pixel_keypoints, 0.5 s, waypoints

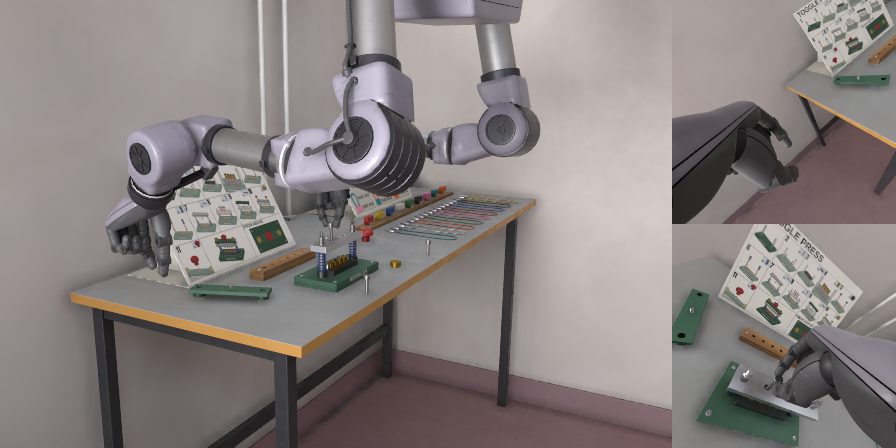R -10 -7 1594, 0 97 23, -76 -15 63, 2, tips 15 35 125, 21 58 126, 5 45 64, -12 43 57, -28 39 52. L -283 64 1111, 10 94 32, 71 16 -68, 15, tips 15 -25 124, 22 -67 126, 5 -44 74, -11 -40 66, -27 -38 59. Base. Camera 496, 0 -97 -23

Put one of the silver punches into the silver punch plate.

R495417500497497502492496499t502508498i499493498m500500500r500500500l500500500 L305450500t500500500i500500500m500500500r500500500l500500500
